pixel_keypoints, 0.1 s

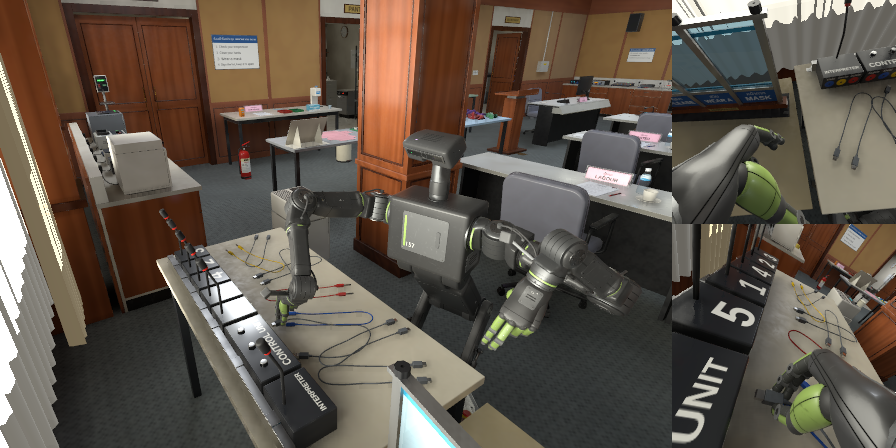R -177 312 1271, -17 90 40, -33 -43 84, 9, tips 14 35 124, 24 59 126, 6 58 125, -10 43 56, -22 42 51. L 371 225 884, -6 60 79, 59 -62 52, 96, tips 15 12 123, 23 -106 124, 6 -106 125, -10 -40 66, -21 -39 60. Base. Camera 1642, 0 -91 -40

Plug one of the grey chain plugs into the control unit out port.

R453594504449642507448636501t503519493i498489497m499492497r500499500l501499500 L684610500t500500500i499500500m500500500r500500500l500500500
